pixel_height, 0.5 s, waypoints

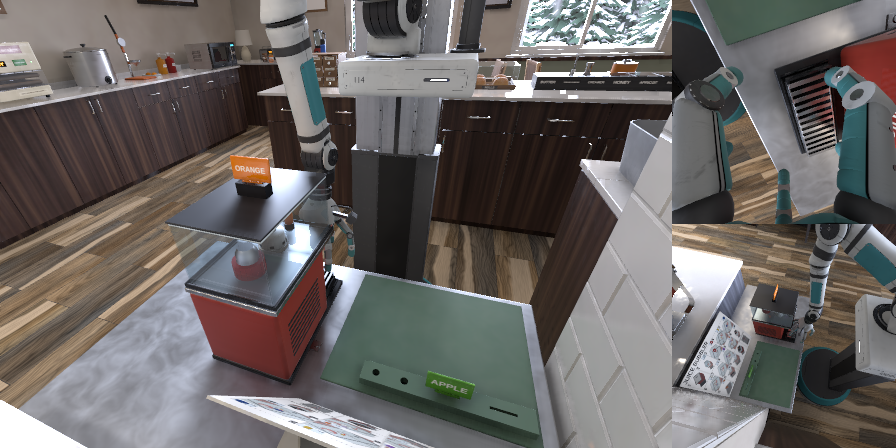R -64 496 669, -6 98 -17, -100 -5 3, 146, tips 0 -81 147, 77 -25 147, 48 66 147, -48 65 146, -77 -25 146. Base. Camera 576, -2 53 85, 100 4 0

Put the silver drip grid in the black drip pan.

R306259065500500500501t500501500i500500500m500500500r500500500l500500500 B500501500
